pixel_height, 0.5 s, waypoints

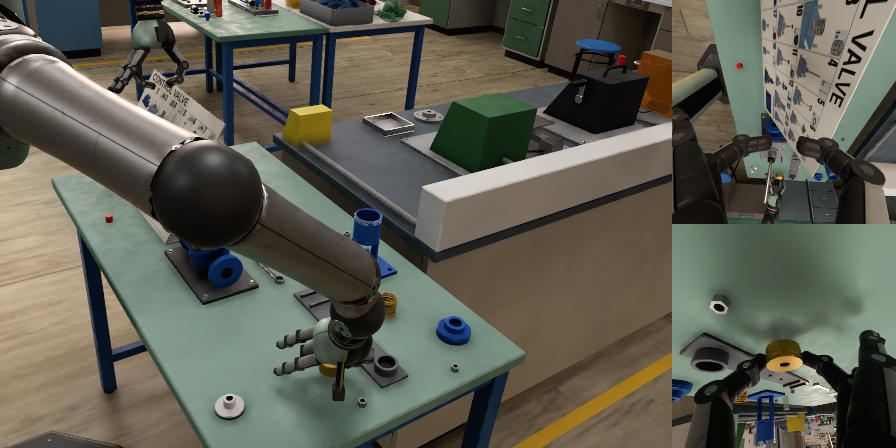R 47 735 803, -9 86 50, -100 -7 -6, 36, tips 0 -28 145, 23 88 141, 0 26 146, -23 87 141. L -358 475 1374, 14 97 -21, 83 0 56, 24, tips 0 22 129, 23 -102 130, 0 -20 131, -23 -102 130. Base. Camera 778, 4 50 86, 100 -7 0

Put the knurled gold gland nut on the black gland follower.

R324348057500496500485t500513497i500499500m500481494r500498501 L161087303t500500500i500498499m500500499r500498499 B500500500
